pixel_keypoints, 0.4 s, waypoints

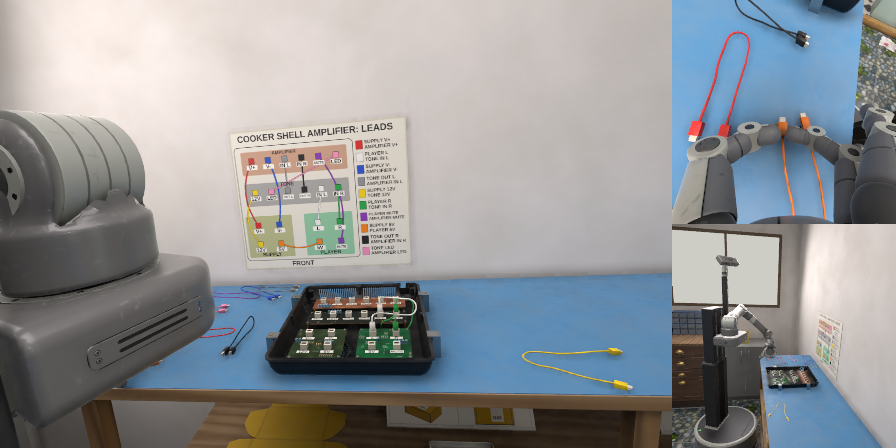R -429 293 862, 72 68 12, 11 6 -99, 5, tips 0 -16 158, 30 105 171, 0 12 160, -30 109 169. Base. Camera 437, -8 -98 -19

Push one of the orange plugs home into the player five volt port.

R274624496316673492313677500t500502498i500493504m500497498r500490506 B500500500
